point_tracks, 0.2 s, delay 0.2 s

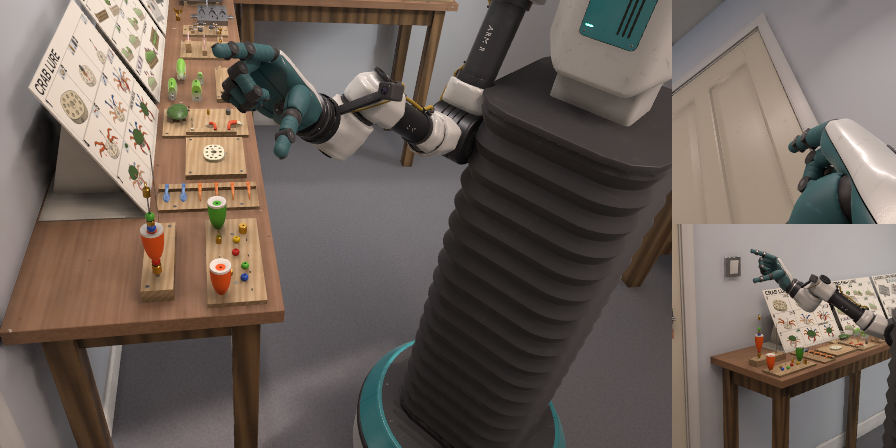R -88 -129 589, -27 48 -84, -50 -81 -31, 72, tips 15 -12 123, 15 105 124, 6 44 75, -10 40 66, -21 39 59. Base. Camera 691, 10 -78 -62
0: (289.7, 70.5, 0.689)
1: (274.5, 137.2, 0.603)
2: (226.9, 59.9, 0.575)
3: (0.015, -0.012, 0.123)
4: (0.015, 0.105, 0.124)
5: (0.006, 0.044, 0.075)
6: (-0.010, 0.040, 0.066)
7: (-0.021, 0.039, 0.059)
base: (0.000, 0.000, 0.000)

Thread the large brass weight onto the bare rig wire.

0: (292.7, 85.1, 0.692)
1: (308.1, 178.7, 0.648)
2: (256.8, 128.3, 0.589)
4: (0.015, 0.106, 0.124)
